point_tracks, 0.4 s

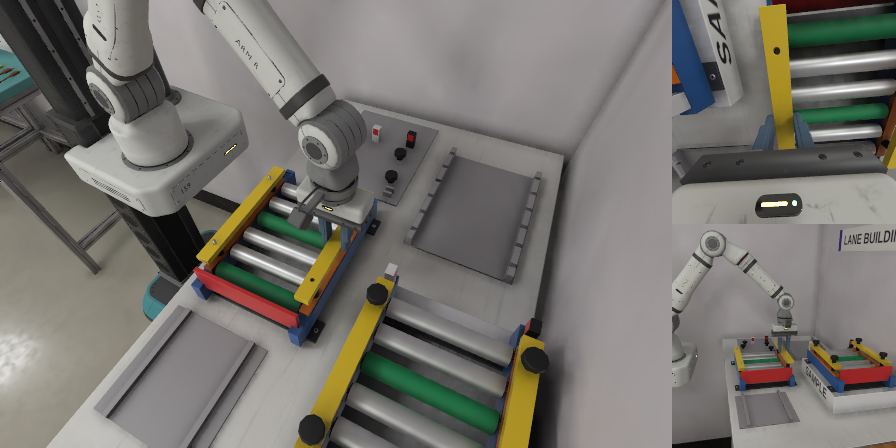R 1 27 660, 2 63 78, -89 -33 30, 25. Base. Camera 1501, -3 -63 -78
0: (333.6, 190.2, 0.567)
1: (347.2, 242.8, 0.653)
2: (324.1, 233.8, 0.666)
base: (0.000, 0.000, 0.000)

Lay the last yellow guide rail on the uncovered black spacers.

0: (334.0, 196.0, 0.576)
1: (340.9, 244.5, 0.667)
2: (330.8, 240.6, 0.673)
